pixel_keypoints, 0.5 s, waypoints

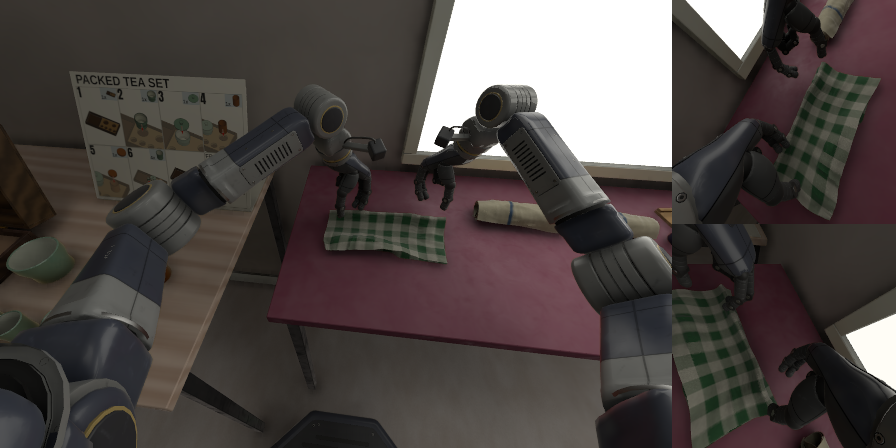R 226 -57 641, 6 87 49, -46 -41 79, 49, tips 15 15 124, 23 79 125, 7 79 125, -10 40 66, -21 39 59. L 32 -37 623, -12 85 51, -63 33 -70, 48, tips 15 -15 124, 24 -78 125, 6 -78 125, -10 -40 66, -21 -39 60. Base. Camera 1285, 0 -67 -75

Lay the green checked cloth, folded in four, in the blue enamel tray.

R596392468604474498574459482t500500500i500500500m500500499r500500499l500500500 L533418434511497476534488446t500500500i500500500m500500500r500500500l500500500 B500500500
